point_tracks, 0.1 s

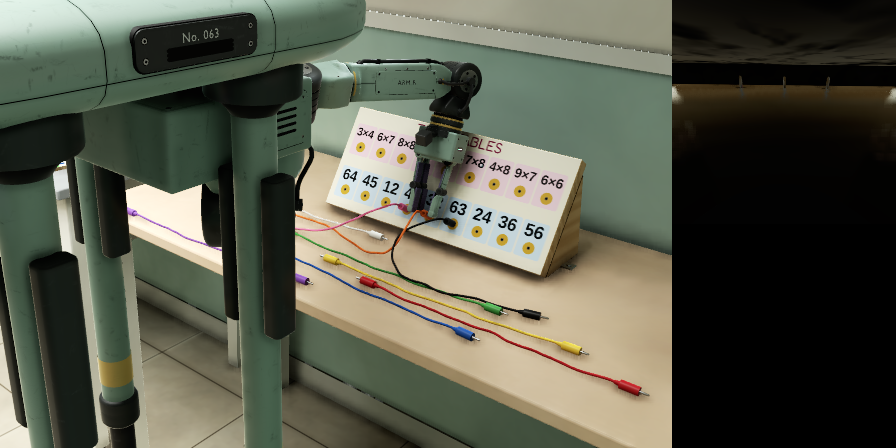R 173 -35 1479, -23 96 14, 78 27 -56, 26. Base. Camera 636, 3 -92 -40
0: (440.0, 144.2, 1.462)
1: (414.5, 201.9, 1.492)
2: (434.6, 208.0, 1.466)
base: (0.000, 0.000, 0.000)

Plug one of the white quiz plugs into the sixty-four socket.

0: (440.3, 142.9, 1.461)
1: (414.7, 200.5, 1.491)
2: (434.7, 206.6, 1.465)
